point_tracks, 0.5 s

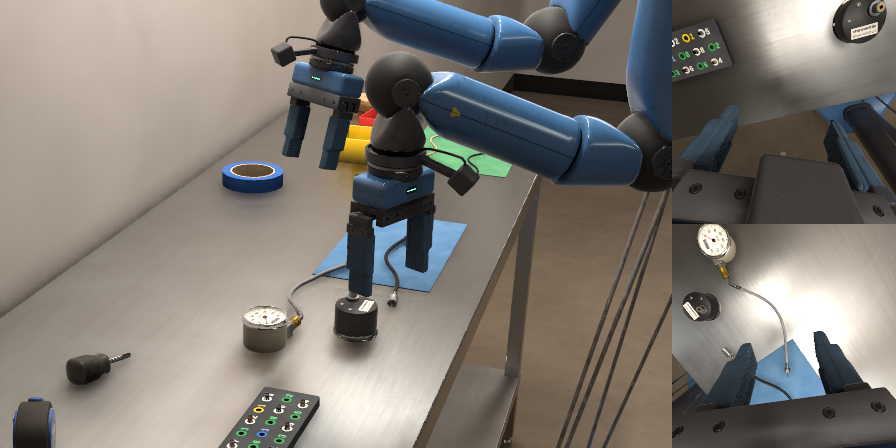R -36 -98 1586, -23 96 17, -75 -29 60, 61. L 63 56 1318, -3 94 35, 67 -24 70, 94. Camera 665, 4 -94 -35
0: (328.8, 70.5, 1.565)
1: (330.7, 160.9, 1.562)
2: (288.7, 146.5, 1.611)
10: (393.5, 173.5, 1.277)
11: (418.3, 258.0, 1.359)
12: (356.8, 284.0, 1.278)

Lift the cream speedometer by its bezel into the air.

0: (341.2, 129.9, 1.515)
1: (328.5, 219.2, 1.498)
2: (294.7, 207.8, 1.524)
10: (292.1, 197.0, 1.332)
11: (333.8, 272.6, 1.412)
12: (244.9, 283.8, 1.384)
